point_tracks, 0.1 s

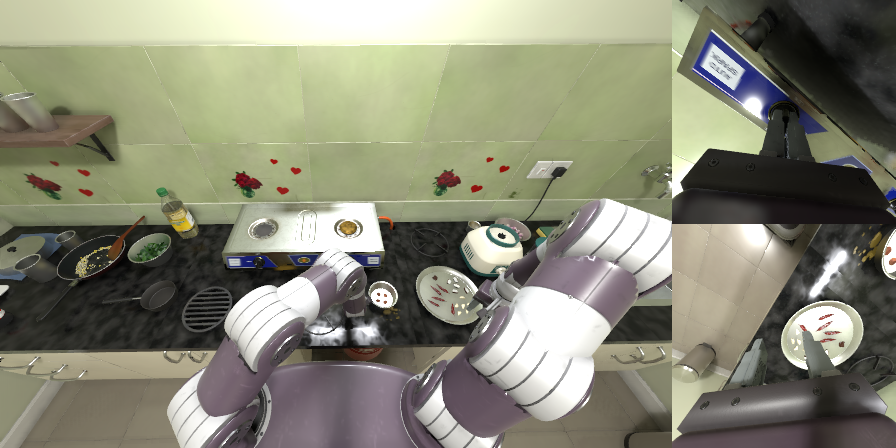R 430 264 662, 5 66 75, -70 -51 49, 51. L 54 161 885, -1 -38 93, -86 48 19, 8. Base. Head 0 46. Camera 858, 0 -70 -72
0: (501.3, 295.3, 0.572)
1: (493.3, 321.1, 0.644)
2: (468.6, 304.1, 0.680)
10: (350.8, 282.7, 0.774)
11: (345.5, 265.3, 0.888)
12: (351.7, 262.2, 0.882)
base: (0.000, 0.000, 0.000)
head: (-0.001, 0.798)

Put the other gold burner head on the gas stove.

0: (501.4, 295.3, 0.572)
1: (493.3, 321.1, 0.645)
2: (468.7, 304.1, 0.680)
10: (350.4, 283.1, 0.775)
11: (345.8, 264.2, 0.886)
12: (350.8, 263.4, 0.884)
head: (-0.003, 0.798)
